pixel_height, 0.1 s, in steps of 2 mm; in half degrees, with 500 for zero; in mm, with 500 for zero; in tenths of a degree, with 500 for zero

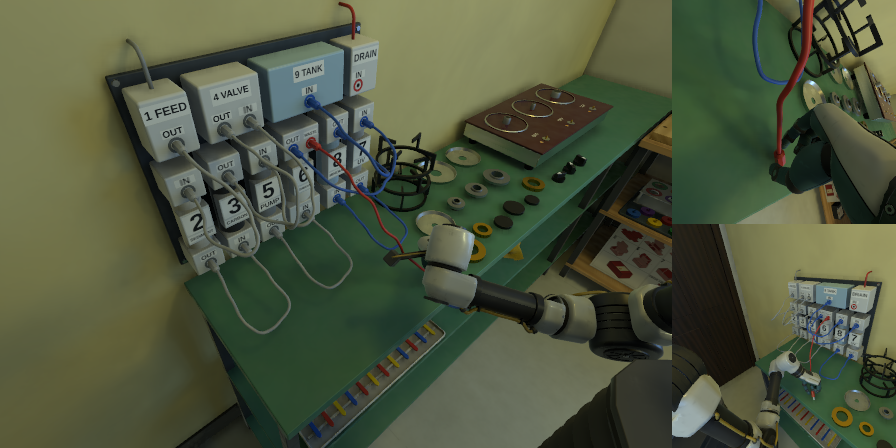R 226 651 555, 21 98 1, -4 0 100, 12, tips 15 28 124, 15 66 125, 6 44 75, -10 40 66, -22 40 60. Base. Camera 1481, 1 67 74, 100 -1 0

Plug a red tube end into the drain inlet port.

R429272415500500500493t500504500i500495500m500500500r500500500l500500500 B500500500
